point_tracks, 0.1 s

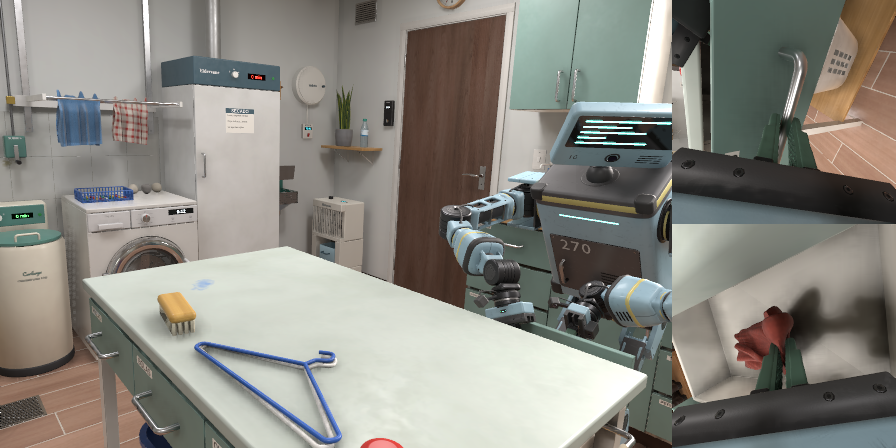R 445 322 1186, 7 94 -33, -59 31 75, 6. L 577 325 1233, -67 59 -45, 36 79 50, 12. Base. Camera 1300, 3 -98 -20
0: (507.0, 305.2, 1.226)
1: (520.8, 353.4, 1.177)
2: (511.6, 354.5, 1.196)
10: (581.5, 318.4, 1.287)
11: (561.7, 354.5, 1.241)
12: (560.1, 346.4, 1.225)
base: (0.000, 0.000, 0.000)

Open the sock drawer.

0: (507.4, 304.7, 1.227)
1: (520.9, 352.9, 1.178)
2: (512.6, 353.9, 1.195)
10: (583.1, 316.7, 1.291)
11: (563.2, 351.2, 1.242)
12: (562.1, 346.0, 1.232)
